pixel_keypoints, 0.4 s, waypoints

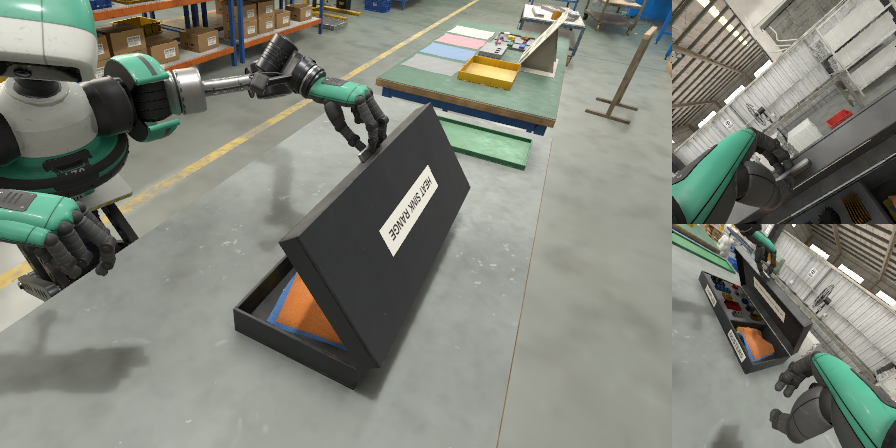R -320 53 542, 18 77 62, 97 -23 0, 22, tips 15 28 124, 24 66 126, 6 66 125, -10 40 66, -22 39 59. L 52 -138 746, 41 84 35, -80 15 58, 7, tips 15 -40 123, 24 -61 125, 6 -63 124, -10 -42 58, -22 -41 53. Base. Camera 588, 8 -80 -60

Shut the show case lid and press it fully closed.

R193446500t500500500i500500500m500500500r500501500l500500500 L495290512517389511532381506t501500500i500501500m500500500r500501503l501501501 B500500500
